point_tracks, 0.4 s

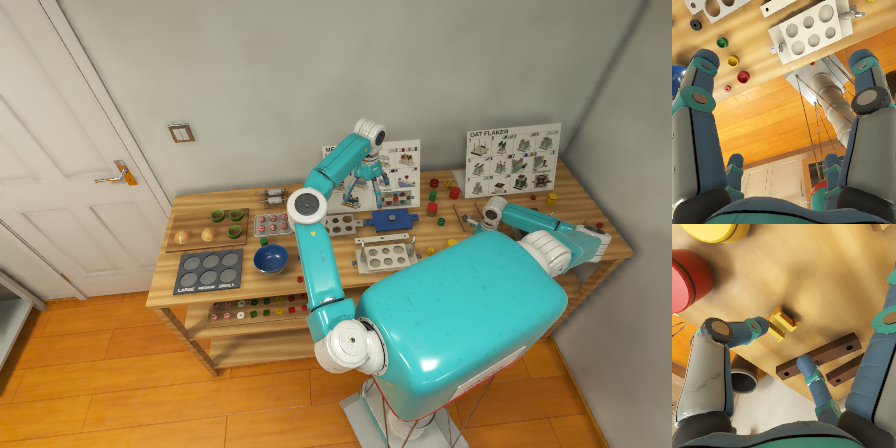R 570 85 1424, 5 65 76, 99 -12 3, 40, tips 0 -27 123, 96 0 108, 0 27 123, -96 0 108. L 98 -106 1130, 3 65 76, 89 -37 27, 126, tips 0 73 123, 73 0 123, 0 -73 123, -73 0 123. Base. Camera 1211, -4 -65 -76
0: (487.1, 225.0, 1.333)
1: (471.5, 245.5, 1.423)
2: (486.5, 243.7, 1.425)
3: (0.000, -0.027, 0.123)
4: (0.096, 0.000, 0.108)
5: (0.000, 0.027, 0.123)
6: (-0.096, 0.000, 0.108)
10: (367.5, 159.4, 1.038)
11: (385.9, 181.5, 1.150)
12: (345.6, 197.3, 1.110)
13: (0.000, 0.073, 0.123)
14: (0.073, 0.000, 0.123)
15: (0.000, -0.073, 0.123)
16: (-0.073, 0.000, 0.123)
base: (0.000, 0.000, 0.000)

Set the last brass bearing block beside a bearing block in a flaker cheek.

0: (484.2, 230.4, 1.352)
1: (469.1, 250.5, 1.442)
2: (483.8, 248.6, 1.444)
4: (0.096, 0.000, 0.109)
5: (0.000, 0.028, 0.124)
